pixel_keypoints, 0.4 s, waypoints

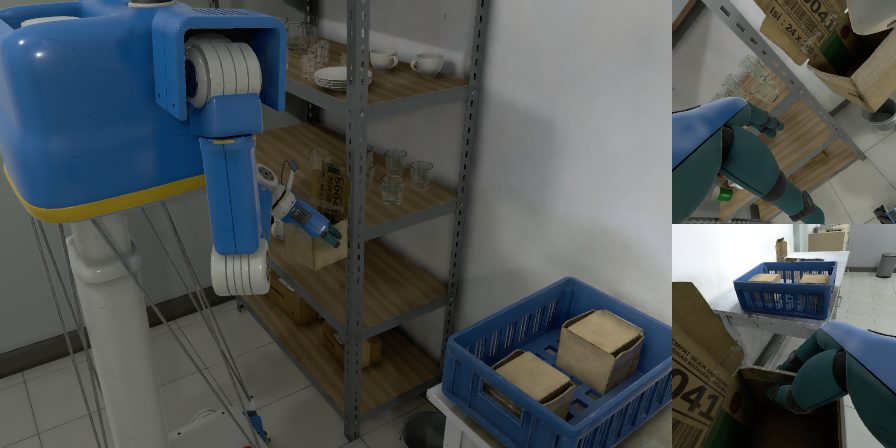R -1 30 1386, 52 41 75, 59 46 -66, 0, tips 15 37 124, 21 49 125, 4 52 124. L -225 -52 1481, 0 89 46, -82 26 -51, 96, tips 15 12 123, 21 -106 124, 4 -106 125. Base. Camera 771, 0 -89 -46

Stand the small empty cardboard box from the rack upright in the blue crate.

R470486500496515500501521500t503513495i499495498m500496498 L406400500388476500430459500 B481407487
